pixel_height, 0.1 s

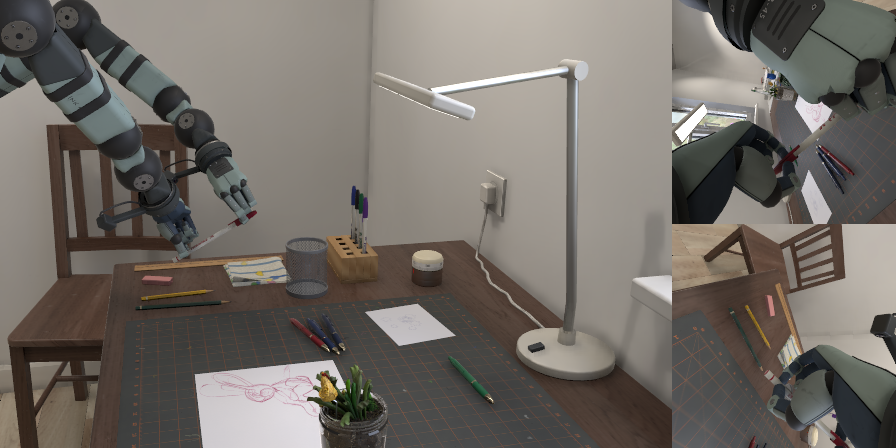R -245 437 1154, 43 90 -4, -14 10 98, 0, tips 15 30 90, 16 44 91, 5 38 53, -9 36 47. L -147 382 1173, 48 87 -2, -27 18 95, 0, tips 14 -30 90, 16 -46 91, 5 -38 53, -9 -37 47. Camera 563, 0 31 95, 100 -1 0

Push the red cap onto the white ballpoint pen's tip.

R189255128500500500500t501511495i503487490m500500500r500500500 L245223180500500500501t504481489i504518487m500500500r500500500
